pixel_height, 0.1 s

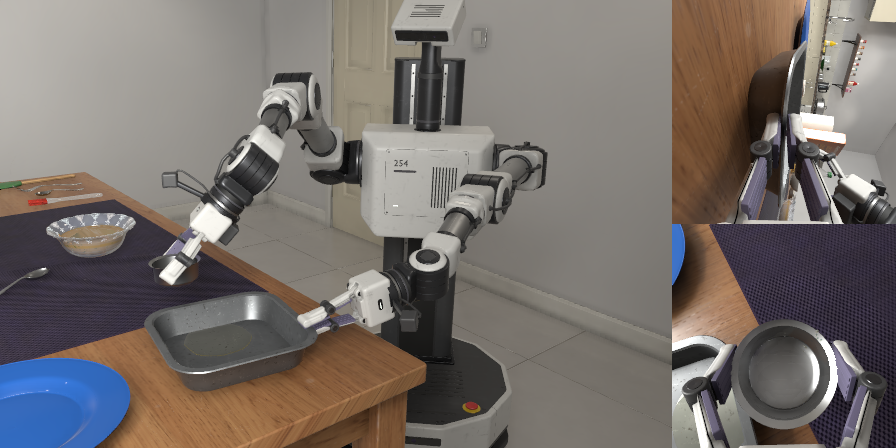R -276 387 982, -65 74 -17, -21 3 98, 82. L -35 430 867, -87 20 -45, -17 -98 -10, 5. Camera 474, 0 30 95, 100 -1 0

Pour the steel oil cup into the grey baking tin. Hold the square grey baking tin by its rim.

R154271066504517505490 L310323043501500499495
